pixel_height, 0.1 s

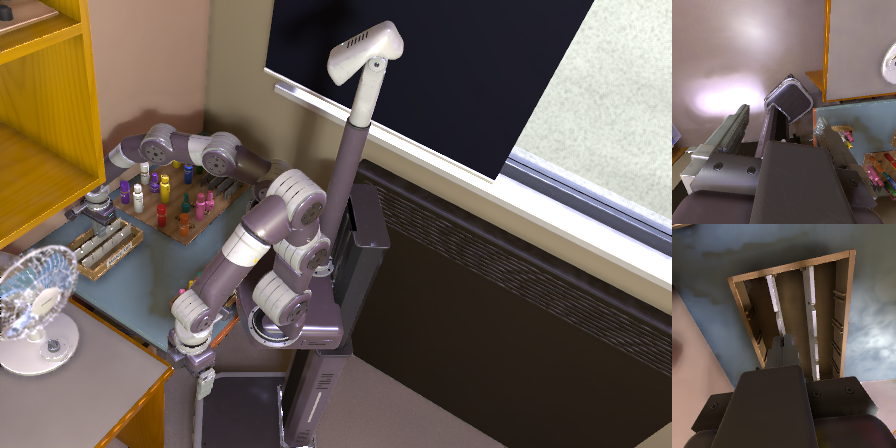R -461 1365 1209, -1 100 0, 89 1 -45, 3. L -80 1072 594, -1 100 -1, -68 0 73, 94. Base. Camera 1426, 15 69 71, 98 -21 0

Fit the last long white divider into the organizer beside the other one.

R100233053500500500497 L188373355 B500500500
